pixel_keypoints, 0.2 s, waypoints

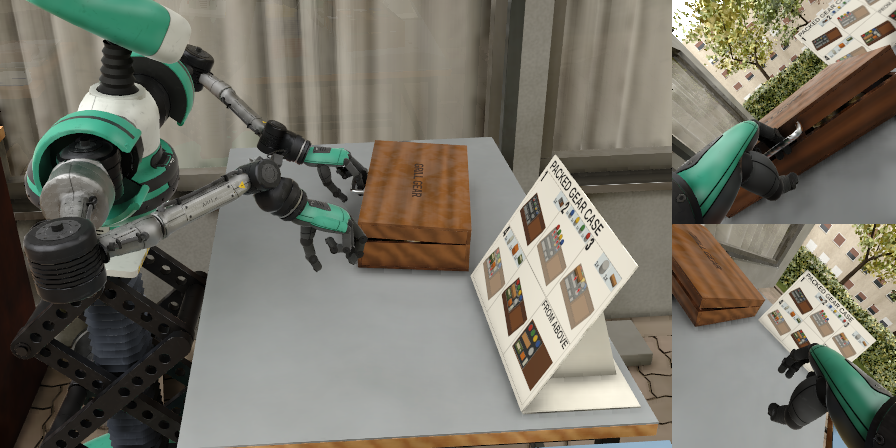R -4 61 1436, 14 87 48, 95 -25 18, 46, tips 15 16 124, 24 77 126, 7 77 125, -10 40 66, -21 39 59. L 36 -72 1904, 48 80 35, -87 38 32, 27, tips 15 -25 125, 23 -68 126, 6 -67 124, -10 -40 67, -22 -39 59. Base. Camera 1702, -3 -89 -46

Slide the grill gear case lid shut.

R488461500479559500518544501t500499500i500500500r500500500l499500500 L492386500506459501528444499t500500500i501499500m501476504r500500500l500500499 B500500500
